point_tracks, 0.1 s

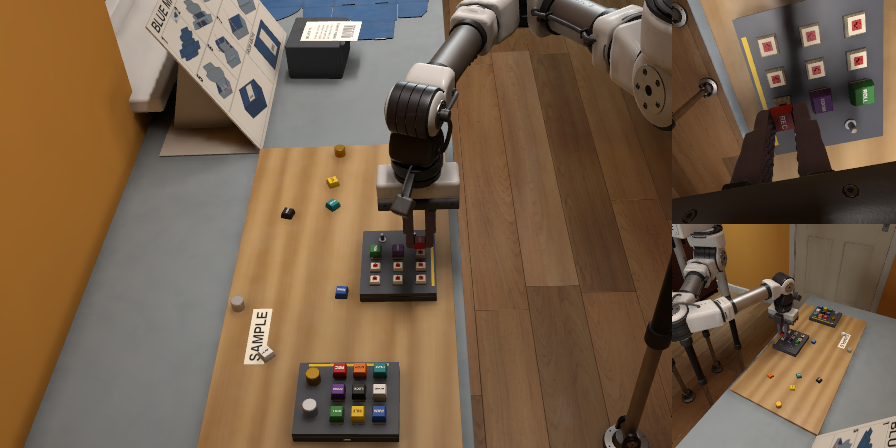R 122 20 1180, 9 74 67, -99 3 11, 17. Base. Camera 885, -9 -74 -67
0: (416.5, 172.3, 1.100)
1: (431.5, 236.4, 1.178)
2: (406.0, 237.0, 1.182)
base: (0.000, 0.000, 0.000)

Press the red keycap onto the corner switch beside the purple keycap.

0: (416.5, 172.6, 1.100)
1: (425.7, 236.9, 1.180)
2: (411.9, 237.2, 1.182)
